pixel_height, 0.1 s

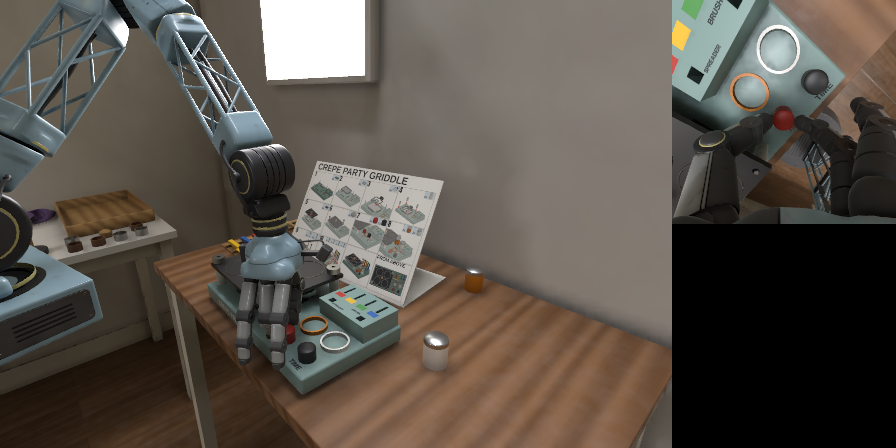R -104 408 604, 7 100 -6, -30 -3 -95, 28, tips 0 -27 174, 30 95 176, 0 24 177, -30 95 176. Base. Camera 484, -1 34 94, 100 3 0

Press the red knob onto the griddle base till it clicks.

R285317088500500500520t500488501i500517491m500512501r500517491 B500500500
